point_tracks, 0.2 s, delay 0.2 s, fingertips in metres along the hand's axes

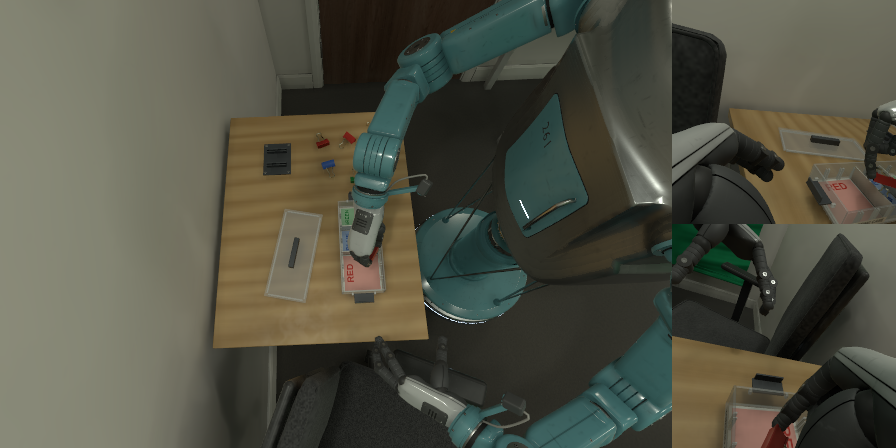R 76 62 681, 23 43 87, -49 83 -28, 17, tips 15 22 125, 15 64 126, 7 44 68. L 139 221 604, -2 -58 81, 100 -3 -1, 96, tips 15 12 123, 21 -106 124, 4 -106 125. Base. Camera 737, -1 -33 -94
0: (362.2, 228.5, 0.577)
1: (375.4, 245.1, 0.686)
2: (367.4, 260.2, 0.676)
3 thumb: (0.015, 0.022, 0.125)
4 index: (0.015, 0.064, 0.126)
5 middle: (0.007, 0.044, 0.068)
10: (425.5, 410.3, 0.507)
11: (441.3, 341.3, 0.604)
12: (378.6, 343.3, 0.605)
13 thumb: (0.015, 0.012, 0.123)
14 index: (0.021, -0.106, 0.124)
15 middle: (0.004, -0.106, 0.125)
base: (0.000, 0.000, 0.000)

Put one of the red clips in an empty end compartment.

0: (359.9, 245.6, 0.574)
1: (372.0, 263.1, 0.681)
2: (366.8, 272.2, 0.675)
3 thumb: (0.016, 0.031, 0.124)
4 index: (0.016, 0.056, 0.124)
5 middle: (0.007, 0.044, 0.067)
10: (425.6, 410.5, 0.507)
11: (441.3, 341.4, 0.604)
12: (378.6, 343.4, 0.604)
